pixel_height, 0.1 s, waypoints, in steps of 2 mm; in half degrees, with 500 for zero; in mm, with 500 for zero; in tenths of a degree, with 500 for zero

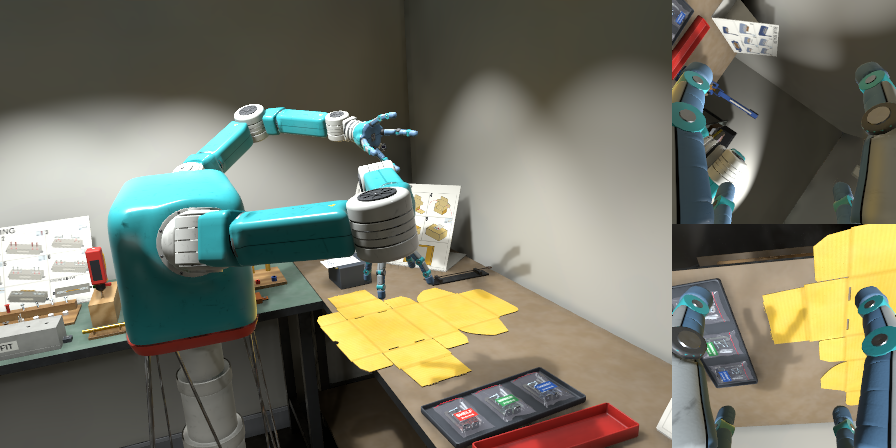R 95 402 1033, 13 99 4, 53 -10 84, 126, tips 0 -73 123, 72 0 123, 0 72 123, -72 0 123. L 135 157 1338, 64 19 -74, 76 -20 61, 126, tips 0 73 123, 73 0 123, 0 -73 123, -73 0 123. Base. Camera 1461, -2 26 97, 100 8 0

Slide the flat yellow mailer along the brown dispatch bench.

R396277530500500500500t500500500i500500500m500500500r500500500 L400156631460457533500 B500500499
